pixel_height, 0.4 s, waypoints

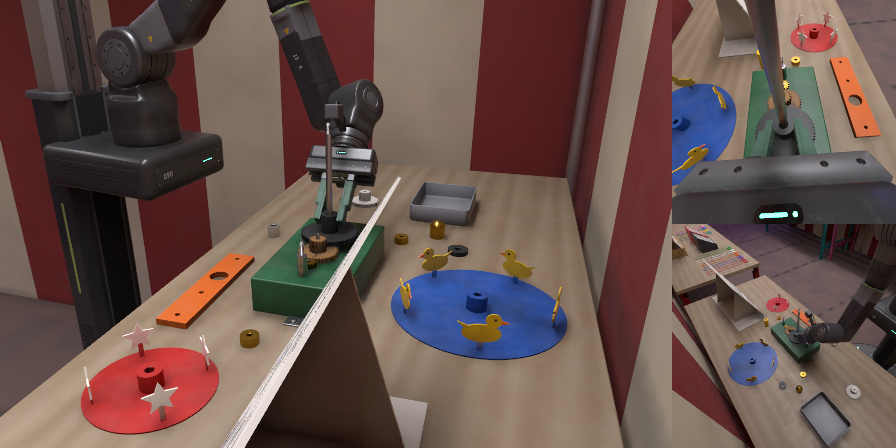R -11 327 841, -21 67 -71, -96 0 29, 26. Base. Camera 426, 0 38 93, 100 1 0

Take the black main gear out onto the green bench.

R329207113500500500490
